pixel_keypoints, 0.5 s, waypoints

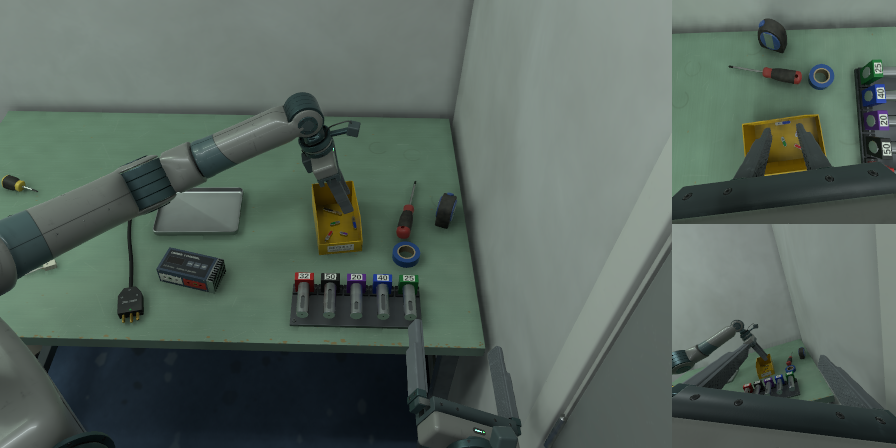R 178 177 913, 4 -68 73, 90 34 27, 128. L 21 -56 1402, 33 61 72, 12 73 -68, 46. Camera 1081, 0 -68 -73

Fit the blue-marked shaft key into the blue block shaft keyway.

R628787500575655500660697500 L503441544515509543511479542
